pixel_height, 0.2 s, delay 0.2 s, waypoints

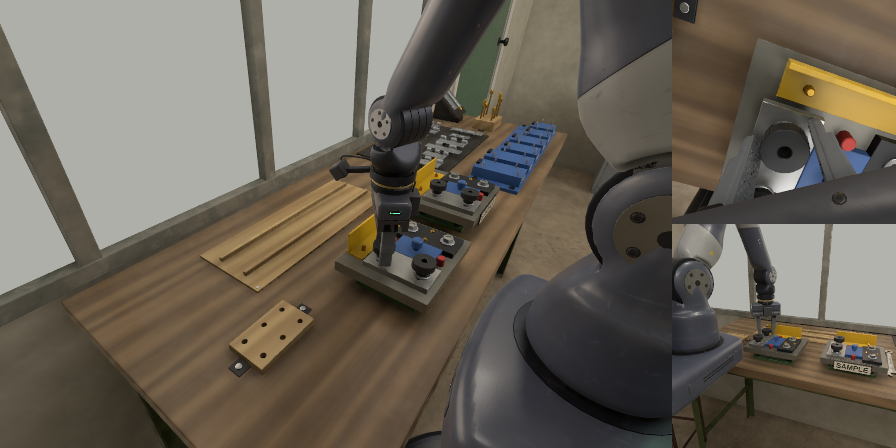R 90 358 477, 0 100 0, 1 0 100, 45. Base. Camera 438, 1 54 84, 100 -2 0

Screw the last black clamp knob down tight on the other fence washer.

R383248080501487499457 B500500500
